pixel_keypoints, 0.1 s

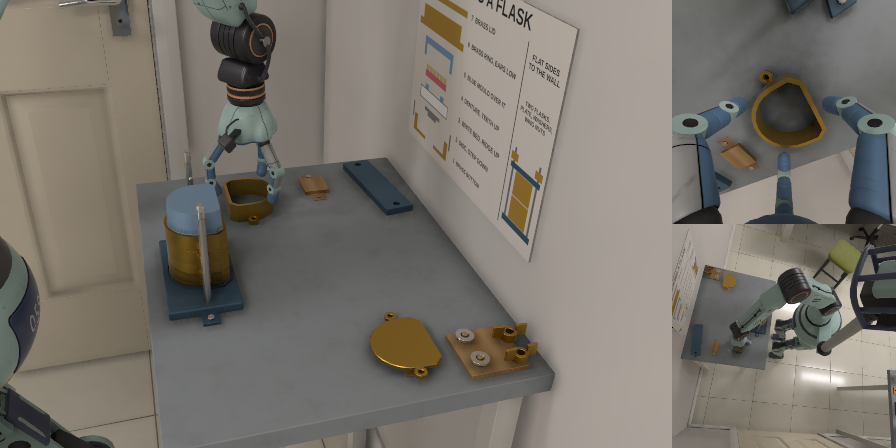R -143 -67 1166, -2 85 53, -72 -38 58, 94, tips 0 -54 147, 48 28 147, -47 28 146. Base. Camera 605, 3 -85 -53

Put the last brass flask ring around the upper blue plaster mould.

R412353506436468508394434504t500501500i496497500m504497500
